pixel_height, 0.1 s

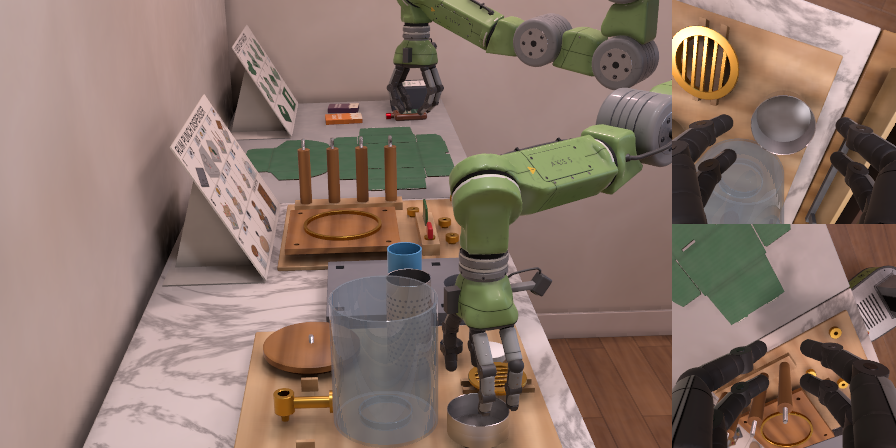R 157 490 2045, -4 100 -7, 87 0 -50, 30, tips 18 -23 147, 18 23 146, -18 23 146, -18 -23 146. L 161 610 1049, -1 100 0, 25 0 -97, 94, tips 18 55 146, 18 -55 147, -18 -55 147, -18 55 147. Base. Camera 697, -1 35 94, 100 4 0

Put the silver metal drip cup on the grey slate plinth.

R414106207500500500501t500499500i500500501m500500501r500500501 L478394065500500500501t500500500i500499500m500499500r500500501 B500500500
